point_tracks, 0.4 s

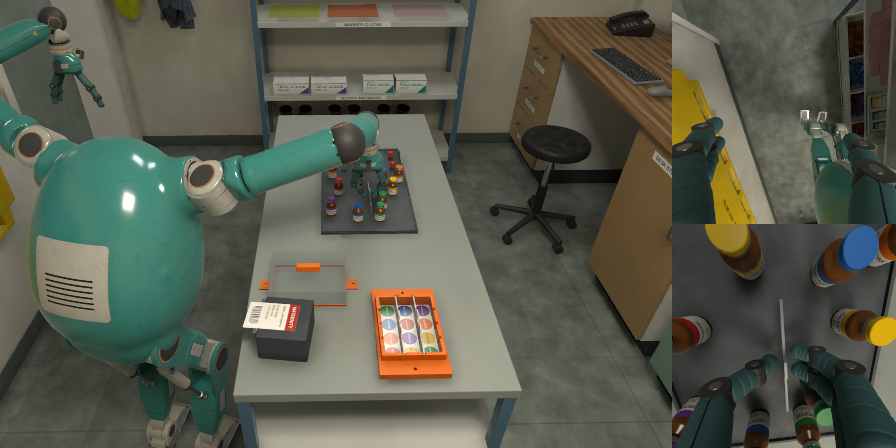R 103 -97 1586, 8 79 61, 100 -7 -3, 14, tips 0 -16 146, 12 15 147, -12 15 147. L -784 -376 1564, 0 80 61, 97 14 -19, 126, tips 0 75 145, 12 -74 147, -12 -74 147. Base. Camera 1772, 0 -80 -61
0: (366.8, 158.0, 1.512)
1: (362.8, 192.1, 1.586)
2: (373.8, 191.3, 1.585)
3: (0.000, -0.016, 0.146)
4: (0.012, 0.015, 0.147)
5: (-0.012, 0.015, 0.147)
10: (64.5, 60.2, 1.491)
11: (98.4, 101.5, 1.550)
12: (56.3, 97.0, 1.577)
13: (0.000, 0.075, 0.145)
14: (0.012, -0.074, 0.147)
15: (-0.012, -0.074, 0.147)
base: (0.000, 0.000, 0.000)

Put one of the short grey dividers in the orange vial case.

0: (366.9, 157.9, 1.512)
1: (365.1, 191.8, 1.586)
2: (371.6, 191.3, 1.585)
3: (0.000, -0.008, 0.146)
4: (0.012, 0.008, 0.147)
5: (-0.012, 0.007, 0.147)
10: (64.5, 60.3, 1.491)
11: (98.5, 101.6, 1.550)
12: (56.3, 97.0, 1.578)
